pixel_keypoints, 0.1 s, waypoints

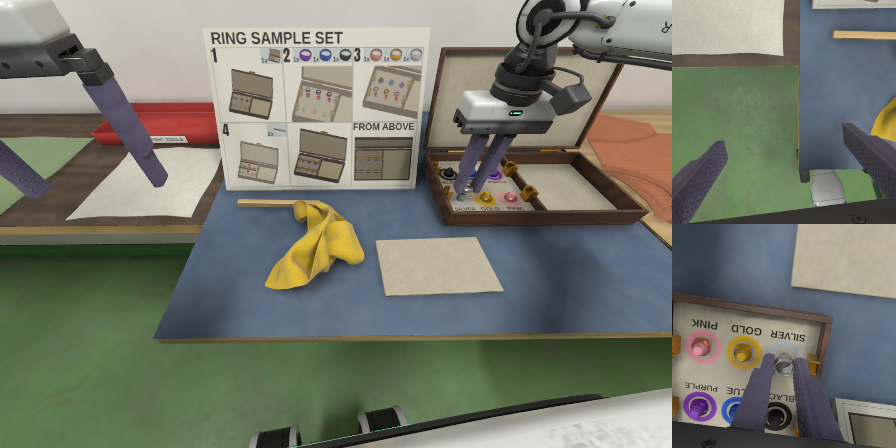R 256 -76 488, 0 66 75, -100 1 -1, 22. L -292 -54 305, 0 66 75, 99 -11 10, 128. Base. Head -9 49. Camera 374, 0 -66 -75

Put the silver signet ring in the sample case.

R655365527636448522618448522 L161268501 B500500500 E499499
